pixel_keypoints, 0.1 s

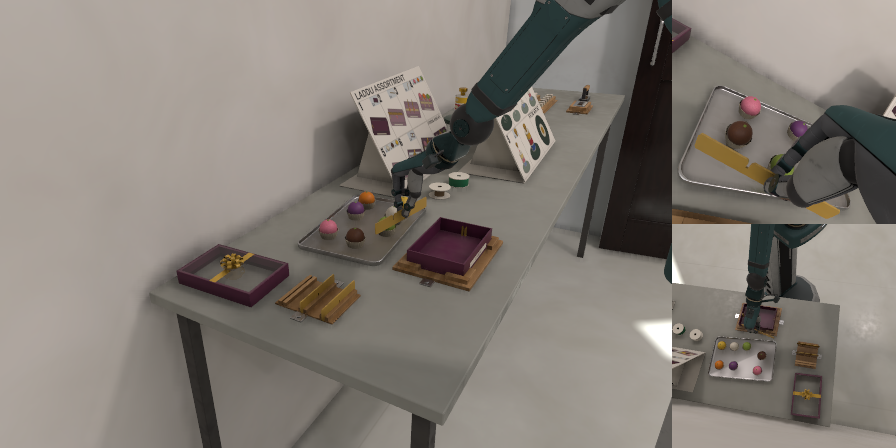R 138 -30 1078, -10 91 41, -62 -38 69, 0, tips 15 39 125, 17 52 125, 6 45 65. Base. Camera 548, -3 -90 -44

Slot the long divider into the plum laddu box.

R575394500t501505499i501495498m500500500 B441498536
